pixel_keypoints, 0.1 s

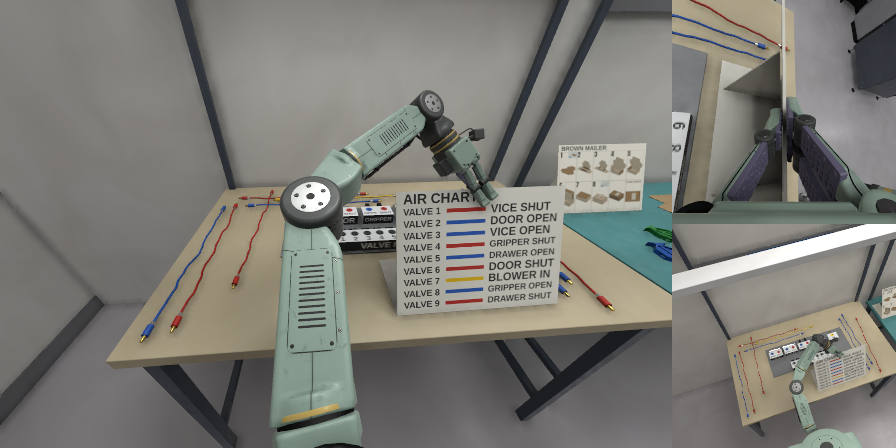R 353 -65 555, 64 76 11, 6 10 -99, 3. Base. Camera 515, 0 -82 -57

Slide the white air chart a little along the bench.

R617400503644460496648459509 B500500500
